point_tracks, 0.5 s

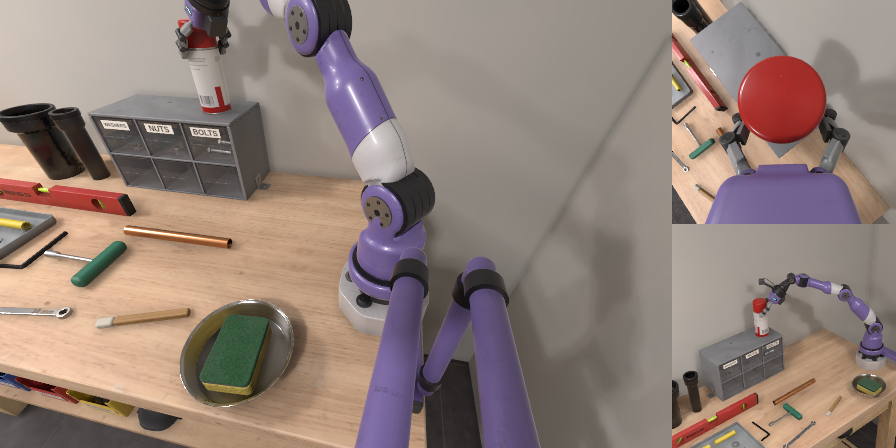R -278 -361 598, -47 25 85, 74 -42 53, 69. Camera 418, 0 -78 -63
0: (206.9, -2.3, 0.496)
1: (180.3, 52.6, 0.574)
2: (222.0, 48.1, 0.621)

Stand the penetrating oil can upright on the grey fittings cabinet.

0: (208.7, -9.2, 0.482)
1: (177.7, 48.3, 0.557)
2: (226.6, 43.4, 0.611)
